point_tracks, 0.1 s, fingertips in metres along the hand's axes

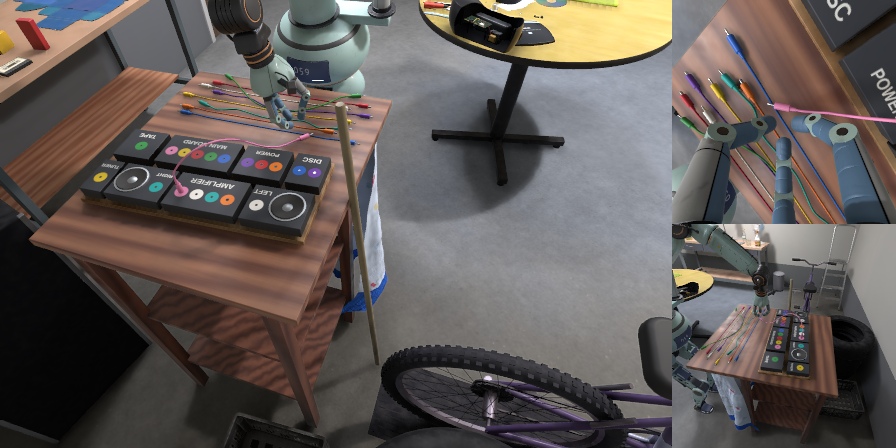R -100 -243 908, 32 57 76, -94 30 17, 20, tips 0 -18 146, 16 9 146, -16 9 146. Base. Camera 1478, -5 -63 -77
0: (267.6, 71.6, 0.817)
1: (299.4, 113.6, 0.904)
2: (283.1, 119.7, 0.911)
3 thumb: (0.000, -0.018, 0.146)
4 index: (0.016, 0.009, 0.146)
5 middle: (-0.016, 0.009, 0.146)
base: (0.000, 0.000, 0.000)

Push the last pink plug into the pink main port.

0: (266.8, 69.8, 0.800)
1: (297.4, 110.8, 0.894)
2: (283.6, 117.7, 0.896)
3 thumb: (0.000, -0.015, 0.145)
4 index: (0.012, 0.007, 0.144)
5 middle: (-0.011, 0.006, 0.144)
